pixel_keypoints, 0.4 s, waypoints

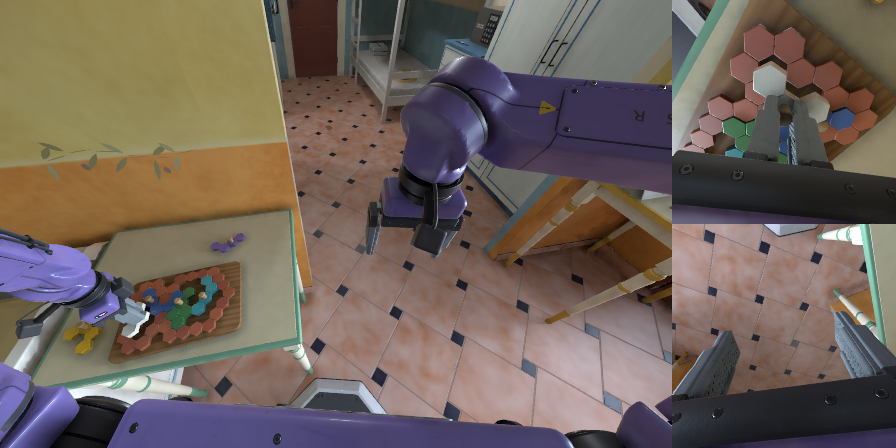R 109 35 370, 0 65 76, -100 -4 4, 94. L -480 216 533, 0 65 76, -65 -58 49, 15. Base. Camera 617, 0 -65 -76

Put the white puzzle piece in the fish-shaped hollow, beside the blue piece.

R586448501 L268609543304634528306643543 B500500500
